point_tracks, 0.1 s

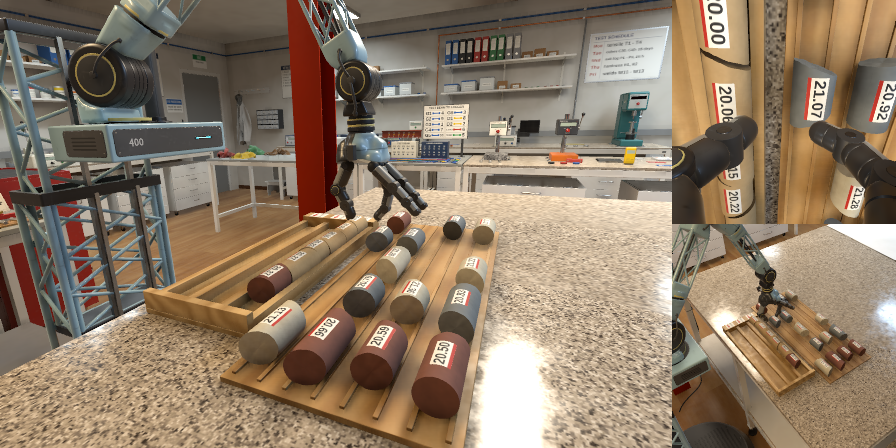R 65 -30 851, 6 97 25, 90 6 -43, 44, tips 0 -35 176, 30 125 157, 0 32 178, -30 125 157. Base. Camera 301, -3 -96 -27
0: (361.3, 157.0, 0.822)
1: (350.7, 209.2, 0.865)
2: (376.7, 210.4, 0.838)
3: (0.000, -0.035, 0.176)
4: (0.030, 0.125, 0.157)
5: (0.000, 0.032, 0.178)
6: (-0.030, 0.125, 0.157)
base: (0.000, 0.000, 0.000)

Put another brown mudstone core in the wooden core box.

0: (375.2, 156.0, 0.866)
1: (364.7, 205.7, 0.910)
2: (389.8, 206.6, 0.882)
4: (0.030, 0.124, 0.157)
